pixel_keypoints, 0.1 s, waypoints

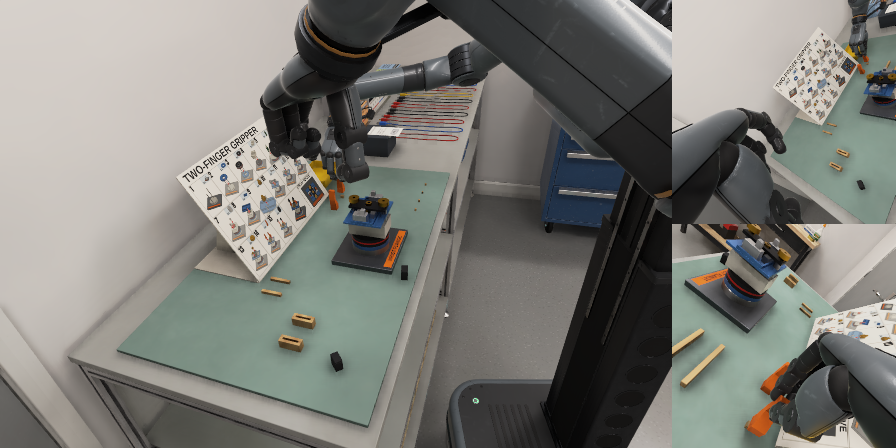R 11 -144 1241, 7 85 53, -35 52 -78, 2, tips 17 36 123, 24 54 125, 6 54 124, -13 40 60. L -13 -57 443, 9 82 56, 65 38 -66, 32, tips 17 -13 109, 27 -79 110, 6 -44 75, -13 -40 67. Base. Camera 660, -9 -83 -55

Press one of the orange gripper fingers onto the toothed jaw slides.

R499354489503413486501416492t504529486i499482492m500487493r500501498 L474237498505429495471405502t500501500i500500500m500500500r500500500 B500500500
